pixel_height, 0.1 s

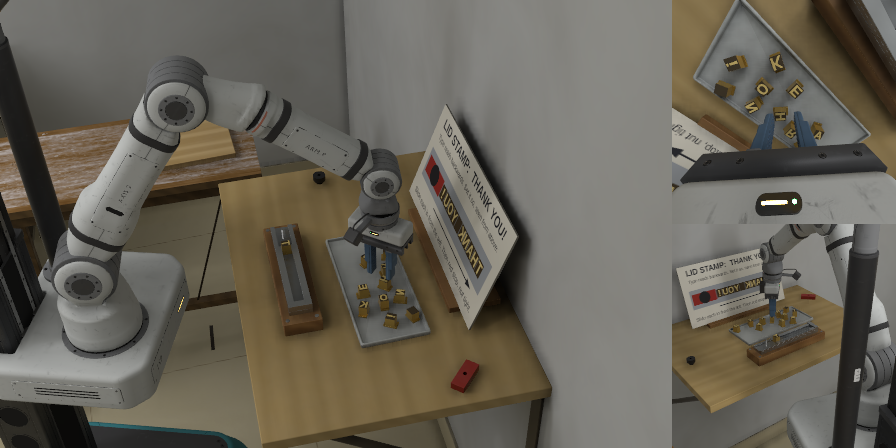R 26 1189 1278, -1 100 0, -87 -1 49, 28. Camera 1242, -3 64 77, 100 5 0

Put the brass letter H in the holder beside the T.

R383270049500502499500
